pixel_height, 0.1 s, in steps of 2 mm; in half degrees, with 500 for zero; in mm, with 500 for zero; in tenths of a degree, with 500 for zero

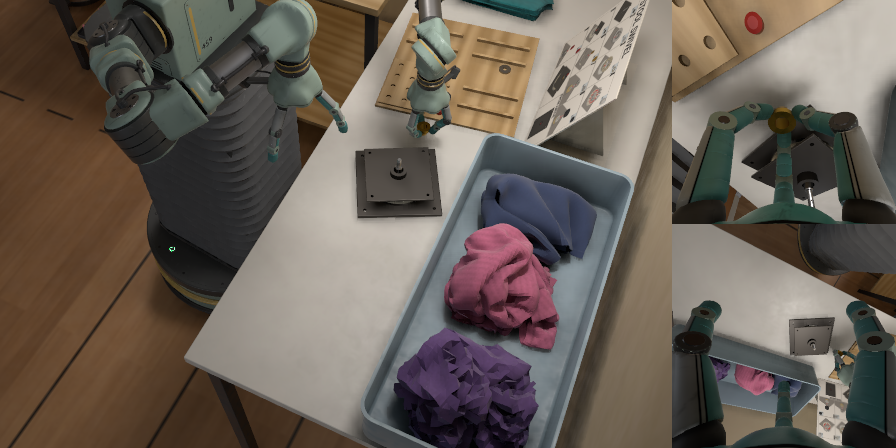R -90 993 873, 0 100 0, 54 0 84, 142, tips 0 -82 147, 71 41 147, -71 41 147. L 181 1277 1112, 0 100 0, 96 0 -27, 25, tips 0 19 146, 19 -11 146, -18 -10 146. Base. Camera 2110, -2 83 55, 100 2 0

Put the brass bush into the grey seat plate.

R297125558500500500500 L419126431500481500485t500491496i489506495m511506495 B500500500
